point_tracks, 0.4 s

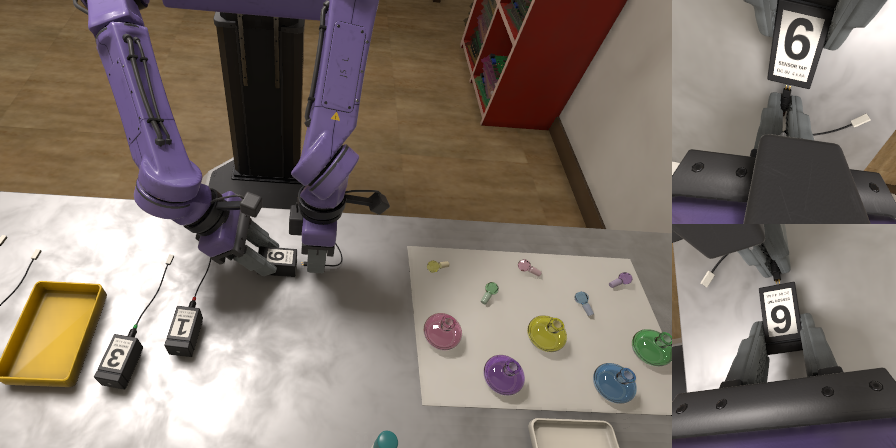R -114 55 768, 55 52 66, -3 80 -60, 35. L -33 63 775, -9 69 72, 3 -72 69, 9. Camera 682, 8 -60 -80
0: (213.9, 218.2, 0.689)
1: (268.0, 242.5, 0.784)
2: (264.1, 270.2, 0.751)
10: (320.0, 210.2, 0.688)
11: (315.9, 254.1, 0.785)
12: (314.9, 267.6, 0.765)

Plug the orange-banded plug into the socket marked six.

0: (214.1, 218.3, 0.688)
1: (267.7, 245.1, 0.781)
2: (264.6, 267.6, 0.754)
10: (319.8, 209.3, 0.690)
11: (315.8, 256.1, 0.782)
12: (315.2, 265.3, 0.768)
